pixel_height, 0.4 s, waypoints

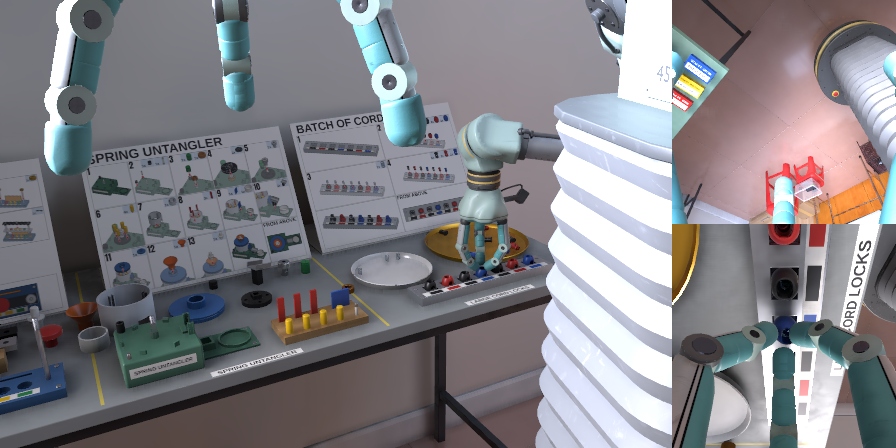R 252 509 1142, 0 100 0, -10 0 -100, 12, tips 0 -14 147, 12 7 147, -13 7 147. L -49 56 317, 0 100 0, -15 0 99, 142, tips 0 82 147, 71 -41 147, -71 -41 147. Base. Camera 553, -2 34 94, 100 5 0

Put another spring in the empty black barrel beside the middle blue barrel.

R467246069500500500501t500501500i500500500m501500499 L239112497 B500500500
